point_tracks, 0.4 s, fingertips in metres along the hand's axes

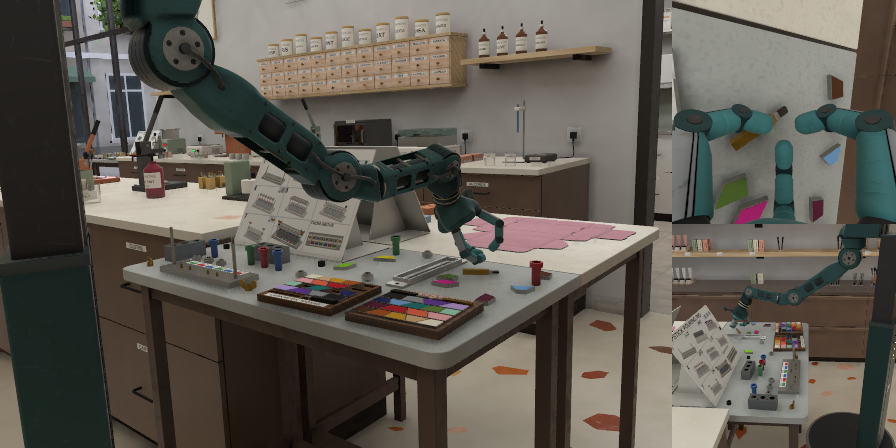R 327 70 1322, 59 80 9, 31 -13 -94, 24, tips 0 -21 136, 18 10 136, -18 10 137. Base. Camera 362, -5 -98 -18
0: (453.8, 211.1, 1.312)
1: (480.3, 256.2, 1.343)
2: (491.5, 254.6, 1.301)
3 thumb: (0.000, -0.021, 0.136)
4 index: (0.018, 0.010, 0.136)
5 middle: (-0.018, 0.010, 0.137)
base: (0.000, 0.000, 0.000)

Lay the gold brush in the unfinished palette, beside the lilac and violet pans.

0: (453.7, 218.5, 1.315)
1: (480.1, 263.4, 1.346)
2: (491.3, 262.0, 1.305)
3 thumb: (0.000, -0.020, 0.137)
4 index: (0.018, 0.010, 0.137)
